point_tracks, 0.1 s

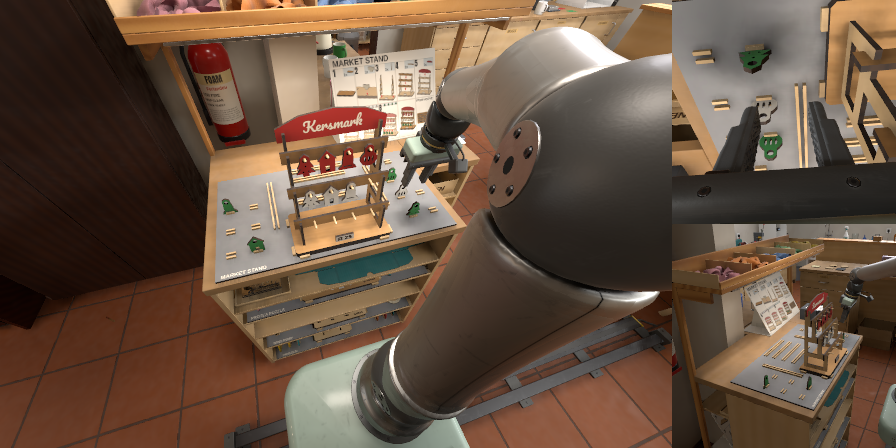R 193 -110 608, -7 47 88, -96 21 -18, 38. Base. Camera 550, 0 -64 -76
0: (434.1, 140.8, 0.503)
1: (424.2, 176.1, 0.614)
2: (402.9, 180.2, 0.603)
base: (0.000, 0.000, 0.000)

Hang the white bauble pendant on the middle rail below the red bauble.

0: (432.3, 144.7, 0.549)
1: (423.1, 175.5, 0.662)
2: (403.3, 179.4, 0.651)
